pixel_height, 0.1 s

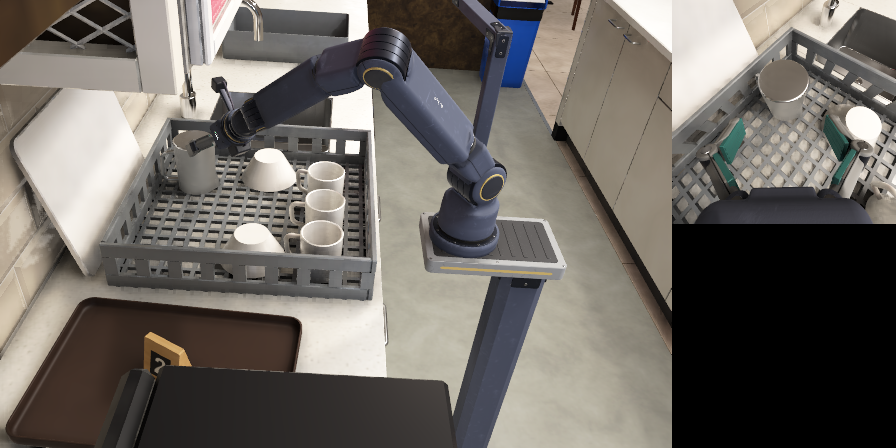R -224 648 1132, -49 63 60, 77 0 63, 96. Camera 806, 3 60 80, 100 -5 0

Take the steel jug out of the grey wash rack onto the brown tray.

R210145153500501499500
